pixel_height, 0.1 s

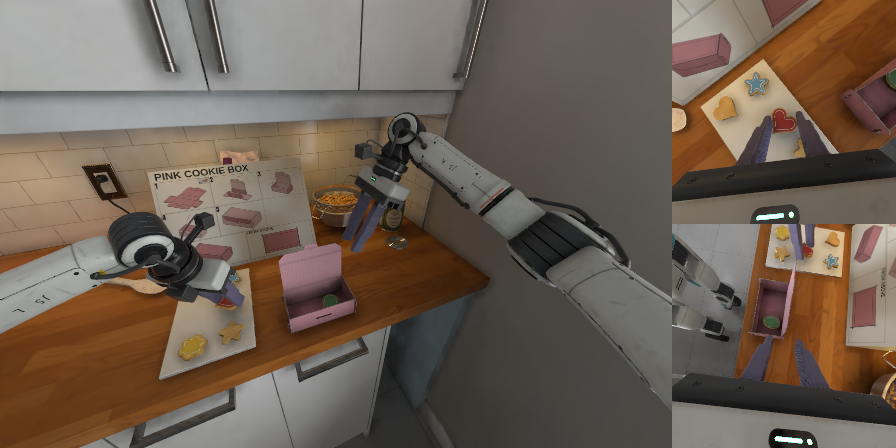R 39 309 434, -39 91 -15, -36 0 93, 40. L -250 415 354, 6 92 39, 99 0 -15, 44. Base. Camera 459, 0 52 86, 100 0 0

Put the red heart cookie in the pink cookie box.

R352240150 L229291076500487500491 B500500500
